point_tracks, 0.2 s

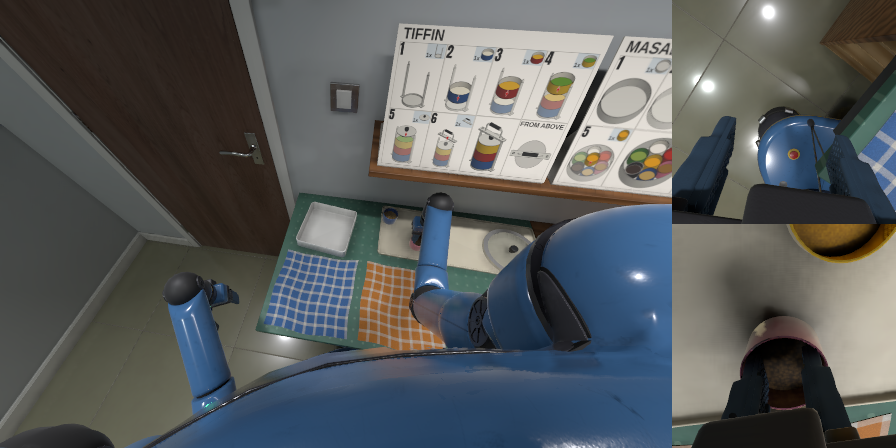R 320 63 929, 0 55 83, 99 13 -9, 28. L -348 242 739, -4 43 90, 96 -23 15, 70. Base. Camera 853, 0 -56 -83
0: (428.0, 222.1, 0.829)
1: (411.7, 238.6, 0.931)
2: (424.3, 240.3, 0.927)
10: (204.1, 295.3, 0.631)
11: (236.7, 297.6, 0.745)
12: (206.5, 305.8, 0.732)
base: (0.000, 0.000, 0.000)

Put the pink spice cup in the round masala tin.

0: (432.1, 218.0, 0.801)
1: (414.5, 235.3, 0.904)
2: (428.2, 237.1, 0.899)
10: (204.1, 295.3, 0.631)
11: (236.7, 297.5, 0.746)
12: (206.5, 305.8, 0.732)
